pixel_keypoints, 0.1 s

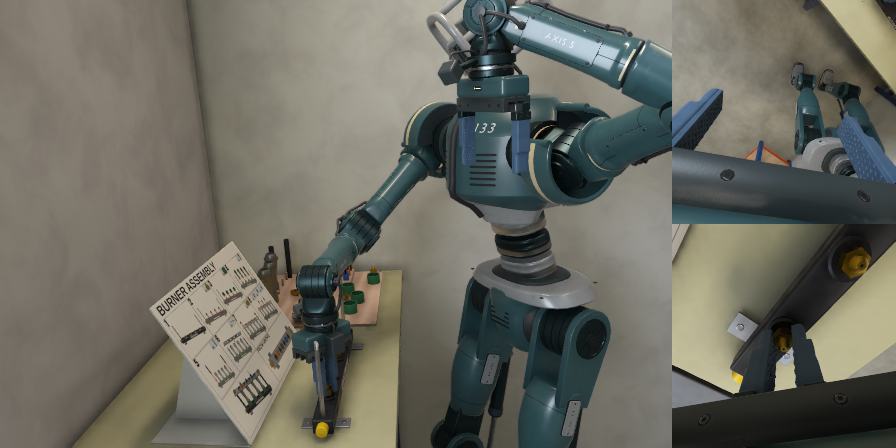R -17 309 1149, 9 98 19, 72 -20 67, 16. L 232 -94 897, 8 97 23, -39 -18 90, 110. Base. Camera 615, -8 -97 -24

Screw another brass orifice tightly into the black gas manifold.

R484652500480747500501735500 L653281500
